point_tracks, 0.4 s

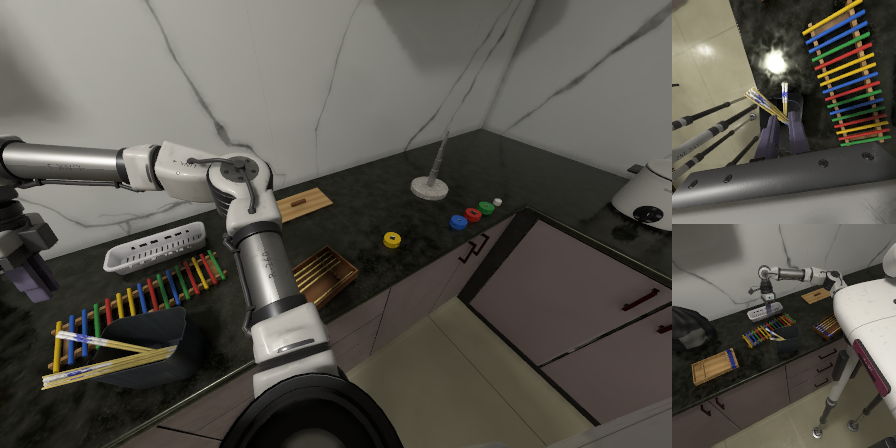R -501 113 384, 0 89 46, -48 -40 78, 14. Base. Head -14 43. Camera 1482, 0 -73 -68
0: (-5.6, 227.1, 0.329)
1: (37.5, 295.2, 0.371)
2: (48.3, 282.6, 0.397)
base: (0.000, 0.000, 0.000)
head: (-0.239, 0.749)

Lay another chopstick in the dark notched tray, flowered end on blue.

0: (-10.9, 227.6, 0.328)
1: (32.0, 296.0, 0.370)
2: (43.3, 283.3, 0.396)
